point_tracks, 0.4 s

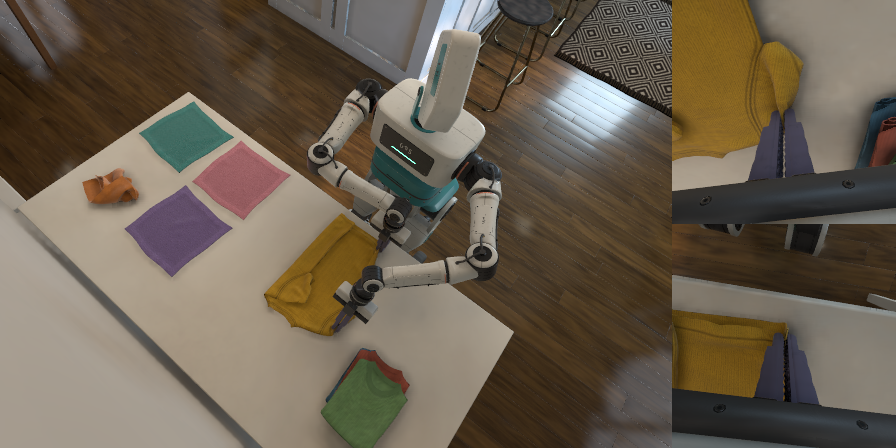R 161 84 1467, -13 49 86, 78 59 -22, 3. L 4 330 1313, -39 68 63, 77 61 -18, 4. Base. Camera 2128, 9 -47 -88
0: (387.7, 230.6, 1.363)
1: (377.2, 244.4, 1.469)
2: (382.4, 248.3, 1.464)
10: (351.7, 304.9, 1.238)
11: (339.2, 327.8, 1.311)
12: (333.5, 323.0, 1.315)
base: (0.000, 0.000, 0.000)

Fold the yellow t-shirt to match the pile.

0: (385.4, 228.1, 1.360)
1: (376.4, 243.2, 1.465)
2: (381.4, 246.8, 1.459)
10: (348.3, 299.8, 1.223)
11: (337.0, 324.0, 1.295)
12: (331.4, 319.5, 1.300)
